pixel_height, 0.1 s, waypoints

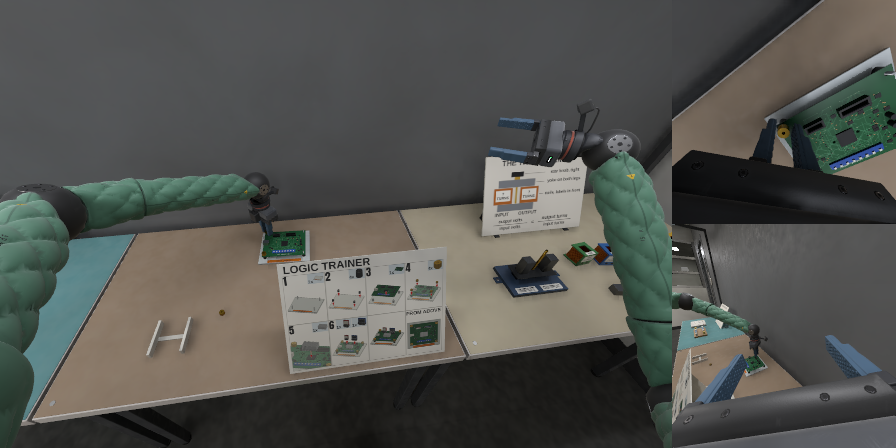R 396 290 629, -87 7 49, 47 -23 85, 110. L -266 725 755, 0 100 0, 77 0 -63, 22. Base. Camera 766, 0 68 74, 100 0 0

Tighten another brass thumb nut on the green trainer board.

R498136477500500500500 L266229042500504500478 B500500500
